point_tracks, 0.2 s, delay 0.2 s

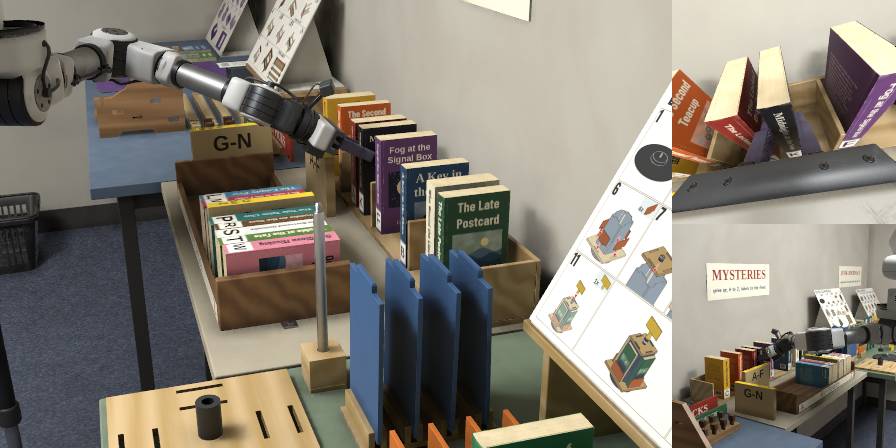R 55 -139 1714, 85 35 39, 27 35 -90, 31. Base. Camera 630, -2 -93 -37
0: (309.8, 126.4, 1.667)
1: (359.4, 147.3, 1.737)
2: (367.3, 154.7, 1.691)
base: (0.000, 0.000, 0.000)

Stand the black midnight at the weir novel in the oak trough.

0: (311.0, 96.3, 1.648)
1: (359.4, 124.0, 1.715)
2: (365.6, 129.5, 1.678)
